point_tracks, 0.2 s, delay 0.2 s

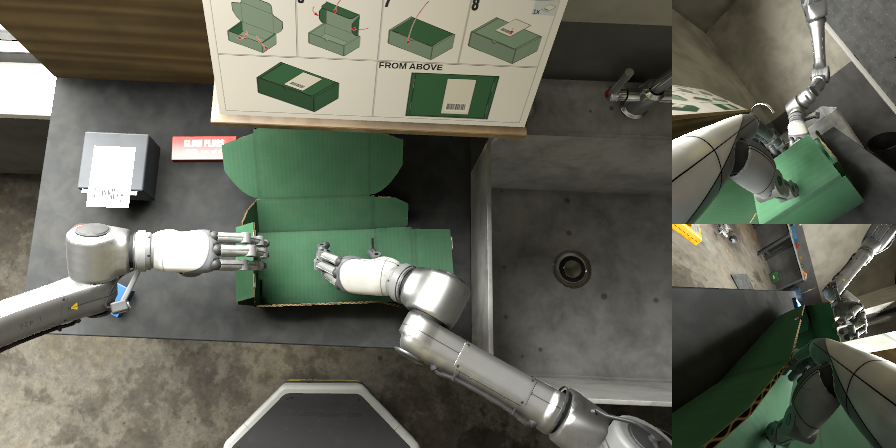R 25 64 1071, -15 -36 92, -99 7 -13, 69, tips 12 8 134, 25 94 135, 6 93 135, -11 94 131. L -162 68 975, 61 13 78, -79 16 59, 51, tips 14 -27 137, 24 -89 138, 6 -100 135, -11 -106 131. Base. Camera 1079, 1 -20 -98
0: (360.5, 286.6, 0.961)
1: (371.8, 255.2, 1.077)
2: (325.0, 258.7, 1.065)
3: (0.012, 0.008, 0.134)
4: (0.025, 0.094, 0.135)
5: (0.006, 0.093, 0.135)
6: (-0.011, 0.094, 0.131)
10: (182.2, 256.9, 0.881)
11: (225.6, 265.1, 0.996)
12: (254.7, 260.2, 0.954)
13: (0.014, -0.027, 0.137)
14: (0.024, -0.089, 0.138)
15: (0.006, -0.100, 0.135)
16: (-0.011, -0.106, 0.131)
base: (0.000, 0.000, 0.000)

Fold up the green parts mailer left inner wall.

0: (358.0, 287.1, 0.969)
1: (372.3, 256.0, 1.085)
2: (323.3, 259.8, 1.075)
4: (0.031, 0.102, 0.135)
6: (-0.011, 0.095, 0.131)
10: (144.2, 256.7, 0.871)
11: (189.8, 265.7, 0.990)
12: (223.4, 259.7, 0.939)
13: (0.012, -0.008, 0.133)
14: (0.025, -0.093, 0.135)
15: (0.006, -0.093, 0.136)
16: (-0.011, -0.093, 0.131)
